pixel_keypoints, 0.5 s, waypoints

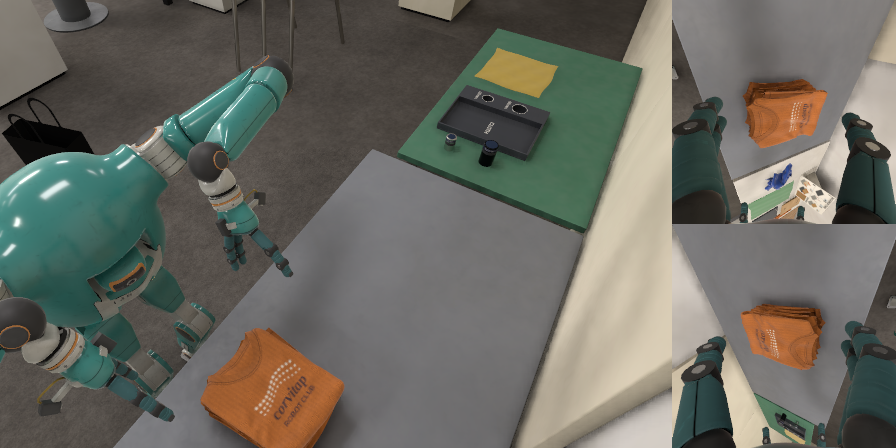R -318 284 722, 47 64 61, -73 -11 68, 126, tips 0 -76 145, 12 74 146, -12 74 147. L -152 84 882, 32 83 46, 77 6 -64, 126, tips 0 75 145, 12 -74 147, -12 -74 146. Base. Camera 1000, 0 -63 -78

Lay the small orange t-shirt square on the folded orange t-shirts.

R247705500328779501290731500t500499500i500499501m500500500 L398485503t500500500i500500500m500501501
